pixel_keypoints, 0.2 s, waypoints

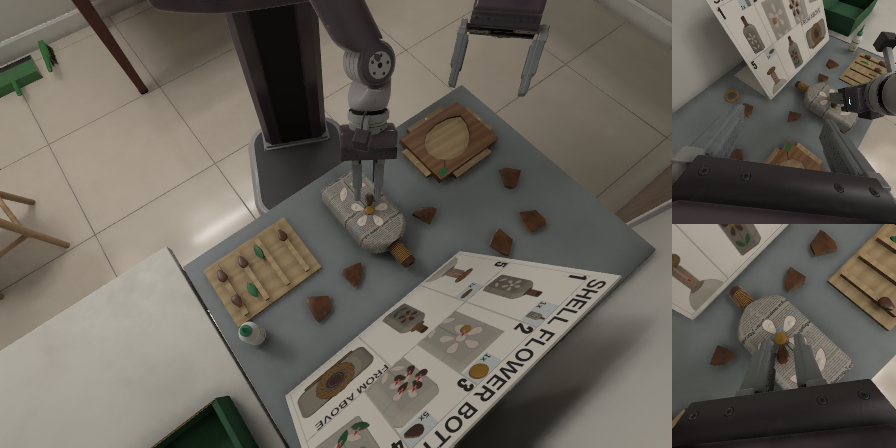R 58 -60 663, 4 84 54, -100 3 2, 26. L 238 -222 557, -17 95 25, -92 -25 30, 94. Base. Camera 675, -2 -39 -92

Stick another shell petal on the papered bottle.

R508363480527453487501461482 L672162500613282500689296500 B500500500
